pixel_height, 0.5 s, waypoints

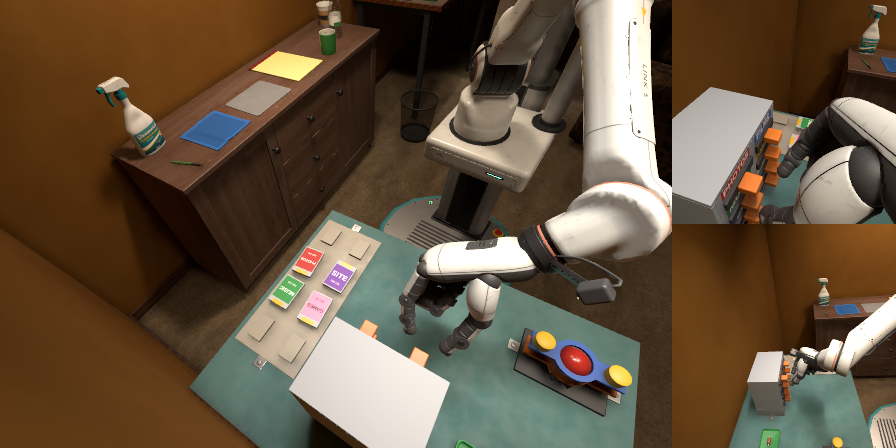R 113 515 182, -27 86 -43, -85 0 53, 21, tips 22 37 177, 22 96 178, 9 62 105, -14 58 94, -30 55 85. Base. Camera 719, -5 78 62, 100 7 0

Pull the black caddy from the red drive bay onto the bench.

R419352204500500500501t500500500i500500500m500500500r500500500l500500500 B500500500
